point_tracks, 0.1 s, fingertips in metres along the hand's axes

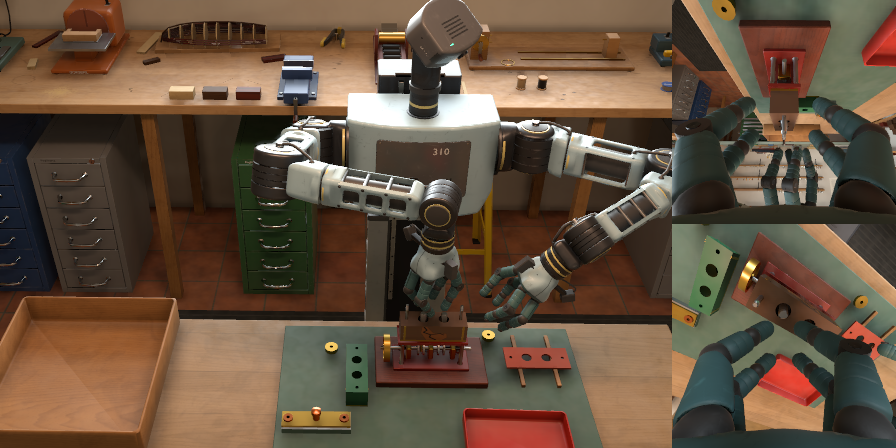R 180 146 1455, 0 81 58, 85 -31 43, 18, tips 19 -17 131, 19 17 131, -19 16 131, -19 -16 131. L 303 160 1482, -67 59 45, -2 59 -81, 52, tips 19 34 131, 19 -34 131, -19 -34 131, -19 34 131. Base. Camera 2026, 0 -81 -59
0: (435.5, 250.3, 1.385)
1: (422.8, 304.6, 1.447)
2: (438.8, 297.5, 1.463)
3 thumb: (0.019, -0.017, 0.131)
4 index: (0.019, 0.017, 0.131)
5 middle: (-0.019, 0.016, 0.131)
6 ring: (-0.019, -0.016, 0.131)
10: (543.5, 271.2, 1.428)
11: (496.8, 319.9, 1.452)
12: (491.2, 294.3, 1.511)
13 thumb: (0.019, 0.034, 0.131)
14 index: (0.019, -0.034, 0.131)
15 middle: (-0.019, -0.034, 0.131)
16 ring: (-0.019, 0.034, 0.131)
base: (0.000, 0.000, 0.000)

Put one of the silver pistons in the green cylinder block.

0: (434.8, 252.8, 1.388)
1: (422.1, 306.9, 1.450)
2: (438.2, 299.8, 1.466)
5 middle: (-0.019, 0.017, 0.131)
6 ring: (-0.019, -0.017, 0.131)
10: (542.2, 272.4, 1.430)
11: (495.6, 321.1, 1.454)
12: (490.1, 295.3, 1.513)
13 thumb: (0.019, 0.035, 0.131)
14 index: (0.019, -0.035, 0.132)
16 ring: (-0.019, 0.035, 0.131)
